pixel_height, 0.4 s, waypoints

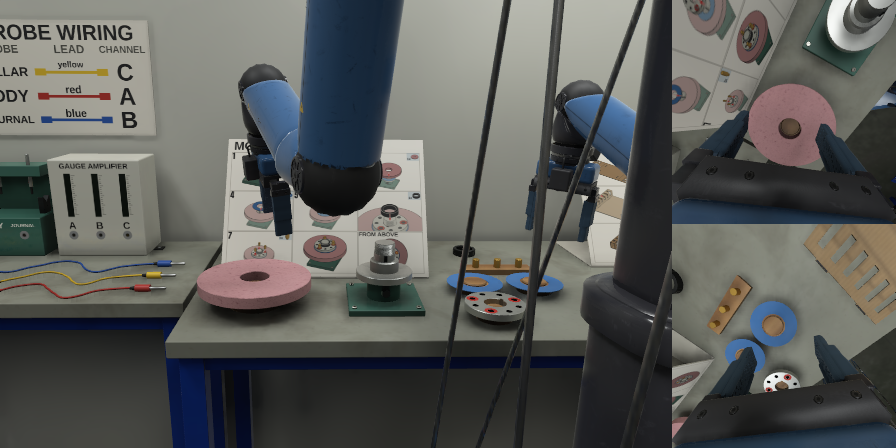R 402 249 933, -5 100 5, 80 7 -60, 81. L -104 224 911, 5 98 18, 32 16 -94, 94. Base. Camera 379, 0 25 97, 100 -1 0

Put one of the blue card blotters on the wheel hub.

R560233117497533500494 L275216154506597517500 B500500500
